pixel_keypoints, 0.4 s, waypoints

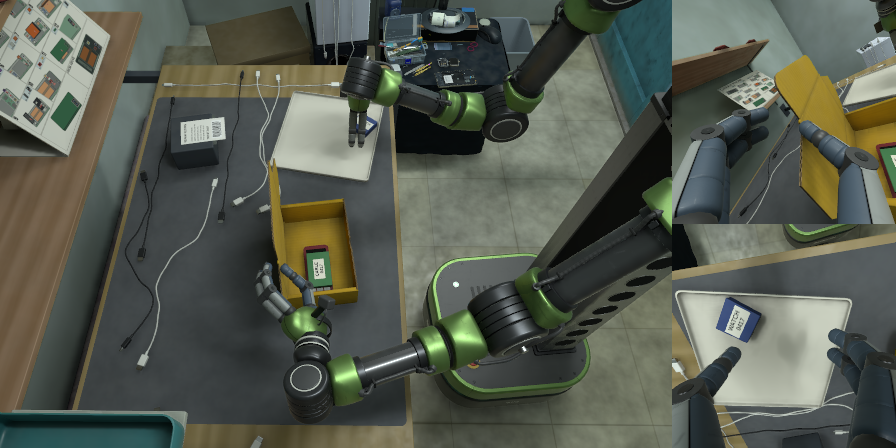R 54 -254 1302, -1 51 86, -6 86 -51, 96, tips 0 -57 146, 12 56 147, -12 56 147. L -110 91 943, -50 -77 39, 64 -3 77, 33, tips 0 26 145, 12 -25 147, -12 -24 147. Base. Camera 1890, -1 -51 -86

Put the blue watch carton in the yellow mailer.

R535274536535300534520348535t500499499i500500500m500500500 L471653500451569502428573498t500500500i500500500m500499500 B500500500
